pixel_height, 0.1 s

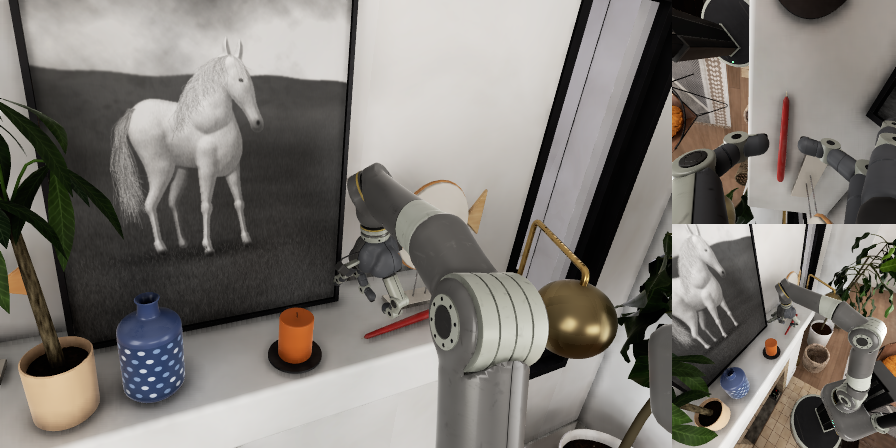R 141 513 789, 17 98 8, -54 2 84, 34, tips 0 -30 158, 30 123 158, 0 27 160, -30 123 158. Camera 598, 3 38 92, 100 -9 0

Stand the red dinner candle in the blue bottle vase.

R377307075497500505499t500501500i500502499m500500500r500502499
